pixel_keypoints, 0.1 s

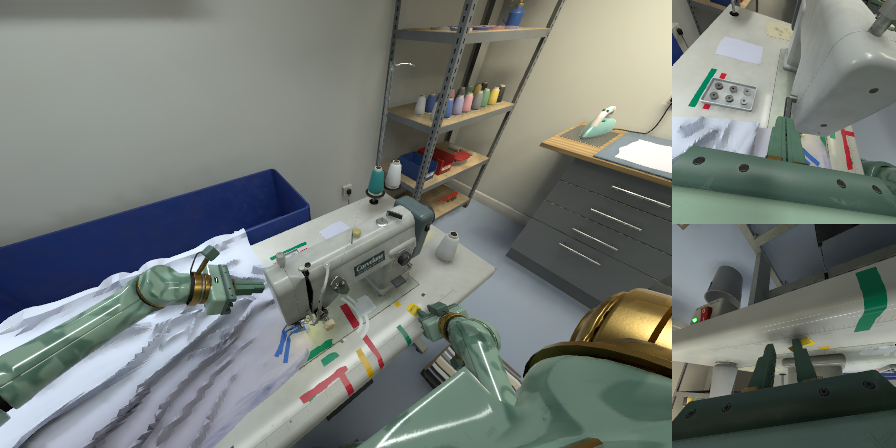R 266 258 690, -10 9 99, -93 33 -13, 24. L -195 159 585, 72 17 68, 51 53 -67, 0. Base. Head -28 42. Camera 673, 0 -74 -67

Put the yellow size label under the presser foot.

R615651478597626482584635482 L370594500423599496421587504 B500500500
